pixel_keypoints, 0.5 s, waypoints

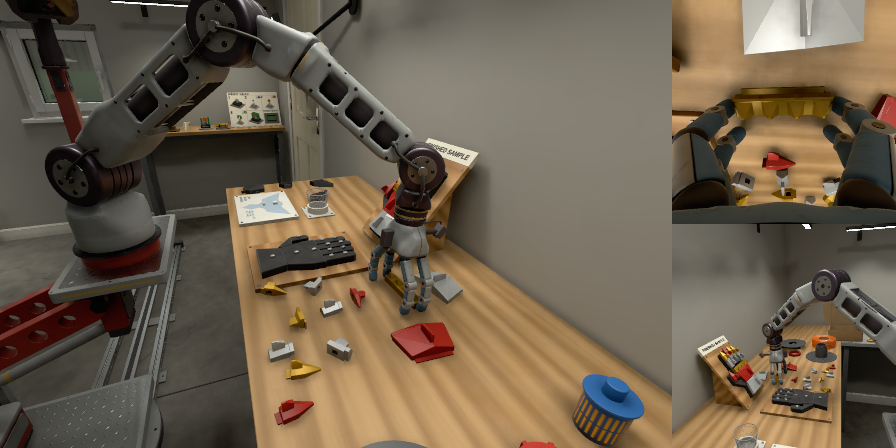R 121 131 647, -9 92 38, 40 38 -83, 104, tips 18 -60 146, 18 59 147, -18 57 147, -18 -57 147. Base. Camera 409, 0 -91 -43

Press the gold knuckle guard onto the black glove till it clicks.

R569502489542565474577605504t500515500i500480500m500482500r500518500 B500500500
